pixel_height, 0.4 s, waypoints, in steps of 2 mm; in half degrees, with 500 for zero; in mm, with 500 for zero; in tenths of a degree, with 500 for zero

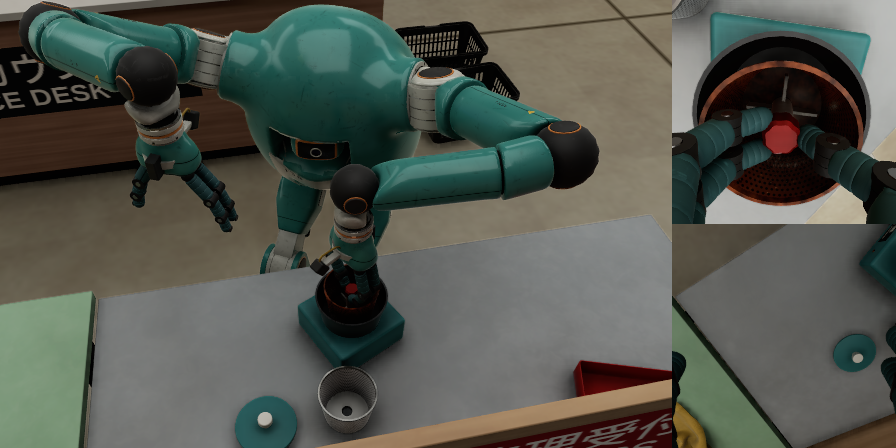R -230 666 632, 0 100 0, 96 0 -27, 126, tips 0 -75 146, 12 74 147, -12 74 147. L 27 846 618, 0 100 -1, -65 0 76, 14, tips 0 16 145, 12 -15 146, -12 -15 146. Base. Camera 1696, 0 74 67, 100 0 0

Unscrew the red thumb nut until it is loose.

R182208515 L349287426500399501486t500485493i500512495m500511496 B500500500
